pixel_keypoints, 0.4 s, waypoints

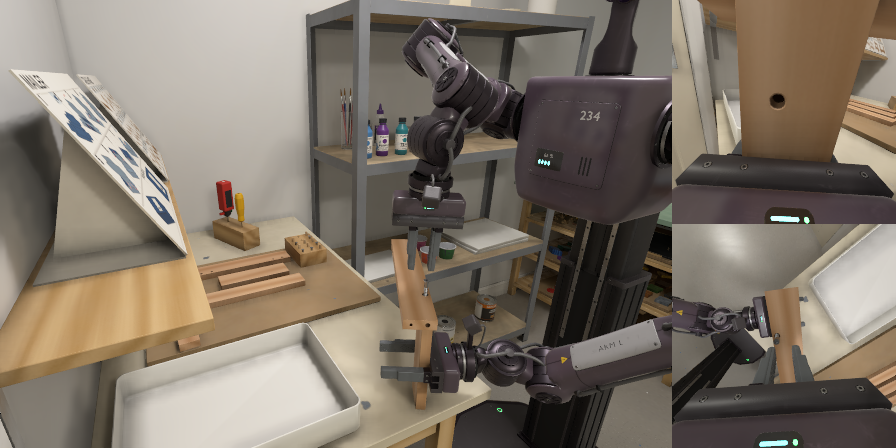R 147 65 655, -1 93 37, -99 -6 10, 22. L 94 249 705, -100 -1 8, 8 -36 93, 59. Base. Camera 574, -1 -93 -36

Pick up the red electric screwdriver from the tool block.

R536430677542526643504505681 L615704500548682494550721507 B500500500
